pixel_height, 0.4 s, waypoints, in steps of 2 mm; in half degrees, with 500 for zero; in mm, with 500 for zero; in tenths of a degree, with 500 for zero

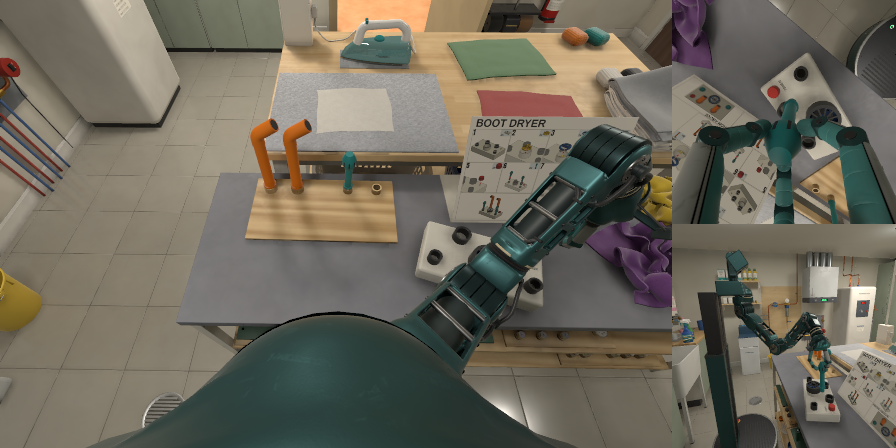R 452 497 319, 13 99 11, -99 14 -8, 34, tips 0 -25 152, 22 13 151, -22 13 152. Base. Camera 1554, 0 84 55, 100 0 0

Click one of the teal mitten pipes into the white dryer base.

R579254515498504503486t500514494i481489490m519489490 B500500500
